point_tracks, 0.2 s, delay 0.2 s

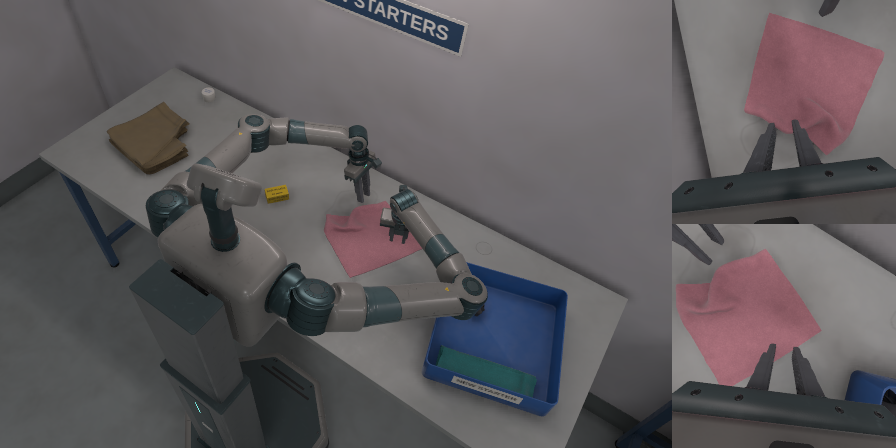R 212 49 1835, 3 43 90, 97 20 -13, 30. L 101 -104 1955, 12 69 71, -59 62 -51, 30. Base. Camera 1565, 2 -63 -78
0: (399.6, 222.3, 1.726)
1: (389.6, 235.9, 1.838)
2: (404.1, 238.8, 1.831)
10: (359.8, 169.6, 1.870)
11: (358.8, 198.8, 1.942)
12: (366.5, 190.7, 1.968)
base: (0.000, 0.000, 0.000)

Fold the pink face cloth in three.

0: (384.0, 224.2, 1.707)
1: (377.2, 237.8, 1.820)
2: (390.6, 243.5, 1.806)
10: (347.8, 170.7, 1.853)
11: (350.0, 199.9, 1.926)
12: (354.0, 190.3, 1.956)
